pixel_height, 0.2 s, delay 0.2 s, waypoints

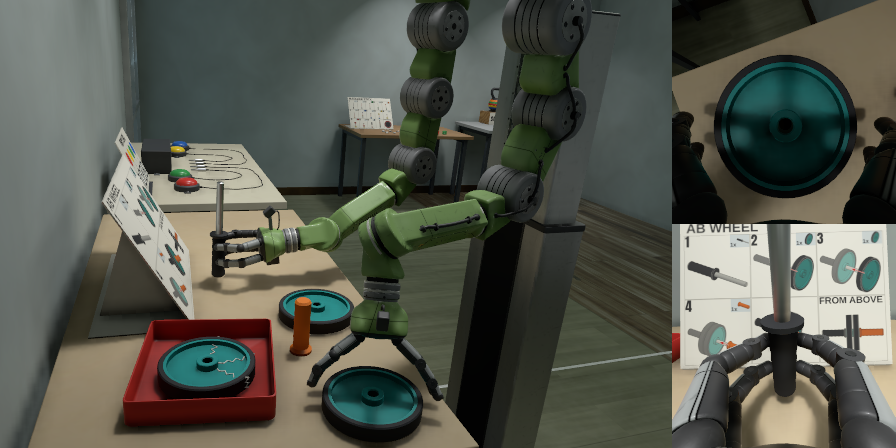R -238 452 1128, -95 12 -28, -28 0 96, 23, tips 19 -20 146, 18 19 145, -18 20 146, -18 -20 146. L 95 512 709, -2 92 -39, -100 1 8, 126, tips 18 98 130, 18 -99 131, -18 -97 132, -18 98 131. Base. Camera 536, 2 31 95, 100 -7 0

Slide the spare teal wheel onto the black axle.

R219250083500500499486t500532483i501457472m501456473r501544473 L372397014500501501500t500500500i500500500m500499499r500500500 B500499499
